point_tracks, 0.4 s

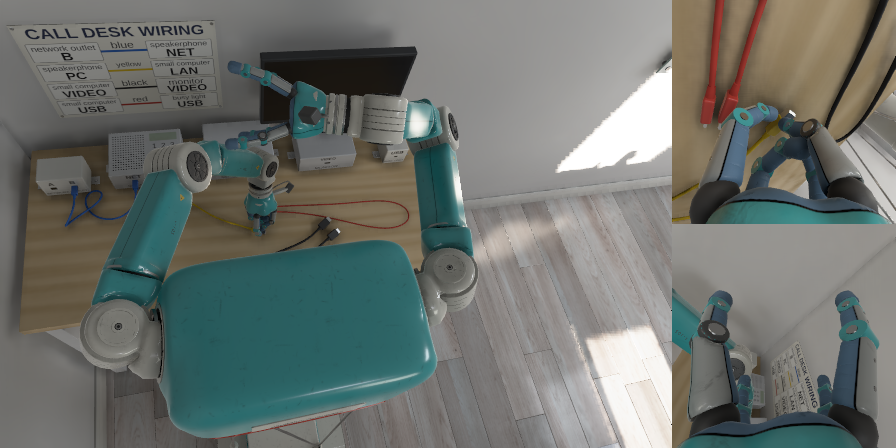R -141 -177 701, -100 -9 -4, 6 -87 48, 126, tips 0 -73 123, 72 0 123, 0 72 123, -72 0 123. L -205 10 1284, -10 73 68, 98 18 -5, 0, tips 0 1 122, 18 0 123, 0 17 79, -18 0 123. Base. Camera 1196, 15 -44 -89
0: (320.4, 112.2, 0.706)
1: (232.2, 143.0, 0.665)
2: (247.2, 69.2, 0.736)
3: (0.000, -0.073, 0.123)
4: (0.072, 0.000, 0.123)
5: (0.000, 0.072, 0.123)
6: (-0.072, 0.000, 0.123)
10: (259.6, 192.7, 1.203)
11: (263.6, 227.2, 1.284)
12: (256.5, 225.9, 1.285)
13: (0.000, 0.001, 0.122)
14: (0.018, 0.000, 0.123)
15: (0.000, 0.017, 0.079)
16: (-0.018, 0.000, 0.123)
base: (0.000, 0.000, 0.000)

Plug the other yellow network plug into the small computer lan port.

0: (320.0, 112.1, 0.706)
1: (231.9, 143.0, 0.665)
2: (246.9, 69.2, 0.736)
10: (248.2, 194.3, 1.202)
11: (262.4, 227.1, 1.284)
12: (255.7, 226.5, 1.289)
13: (0.000, 0.025, 0.119)
